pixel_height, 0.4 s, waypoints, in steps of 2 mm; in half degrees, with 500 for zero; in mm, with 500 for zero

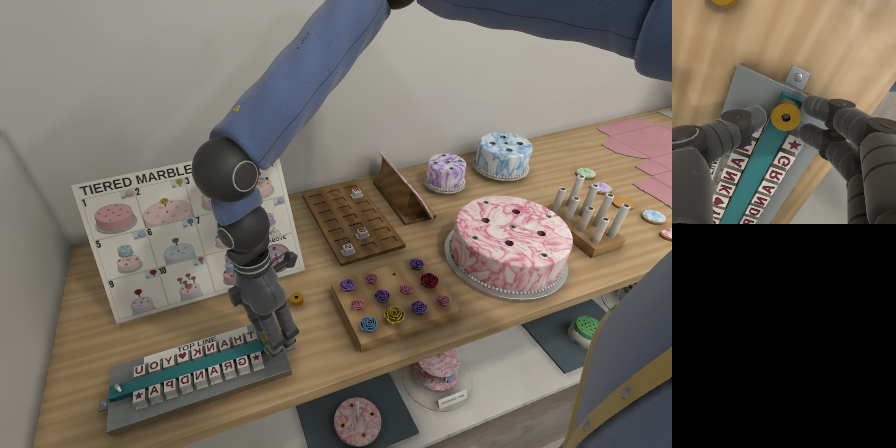R -152 655 477, 0 100 0, 66 0 -75, 32, tips 0 -28 177, 15 27 178, -15 26 178. Camera 1563, -2 64 77, 100 3 0

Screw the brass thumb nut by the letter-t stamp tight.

R267333452500500500501t500500500i500500500m500500500
